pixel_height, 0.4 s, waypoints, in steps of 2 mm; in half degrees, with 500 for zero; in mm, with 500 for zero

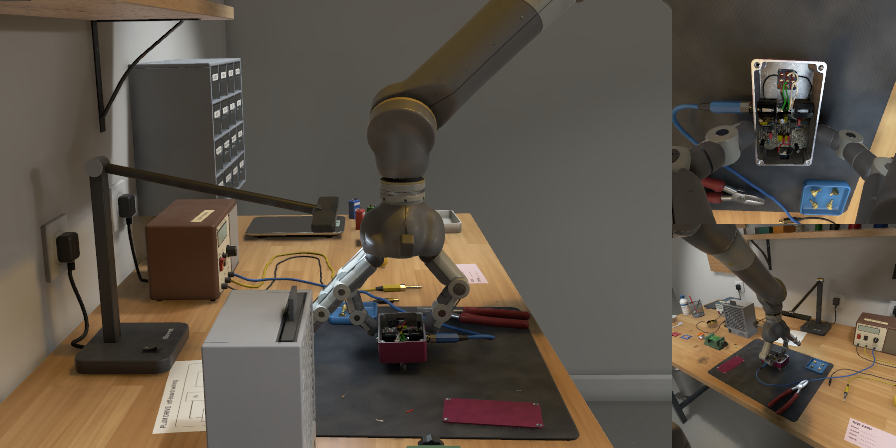R 84 385 1045, 0 100 0, -100 0 7, 59, tips 0 -40 165, 30 123 158, 0 41 170, -30 124 158. Camera 1289, 0 22 97, 100 2 0

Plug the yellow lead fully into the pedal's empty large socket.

R402324453500500500484t500505501i500487510m500485498r500487510
